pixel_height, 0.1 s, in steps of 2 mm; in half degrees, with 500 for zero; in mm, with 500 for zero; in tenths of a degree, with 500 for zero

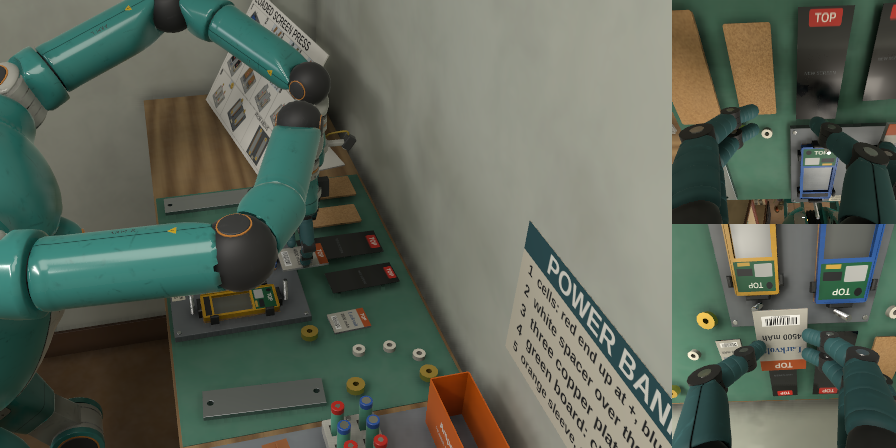R -48 780 1030, 0 100 0, -26 0 97, 38, tips 0 -28 145, 12 27 147, -12 27 147. L -38 785 1184, 0 100 0, 16 0 -99, 55, tips 0 37 146, 12 -35 147, -12 -35 146. Base. Camera 1690, 1 58 82, 100 -1 0

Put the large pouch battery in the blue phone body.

R269240455500501500485t500506499i500495499m500496499 L309199452500500500499t500500500i500501500m500500500 B500500500
